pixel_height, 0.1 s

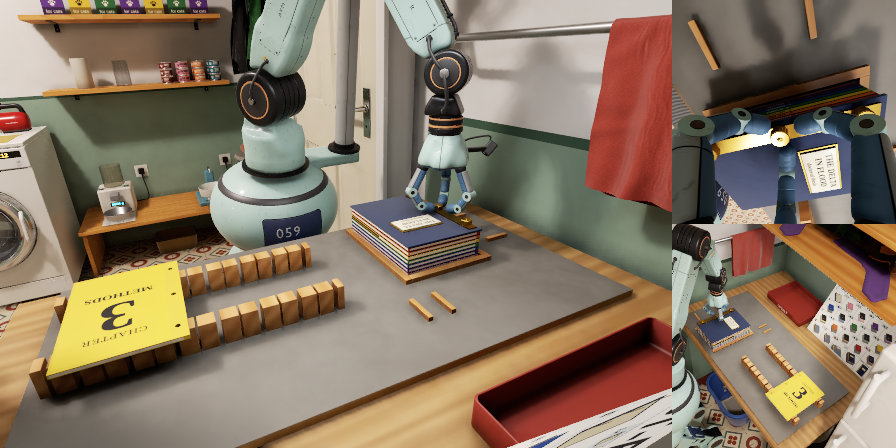R 192 290 714, 0 100 -1, -37 -1 -93, 28, tips 0 -23 133, 19 8 132, -17 13 131. Base. Camera 363, -2 40 92, 100 4 0

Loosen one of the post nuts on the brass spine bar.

R439209073500500500507t500500499i500503501m492499502 B500500500
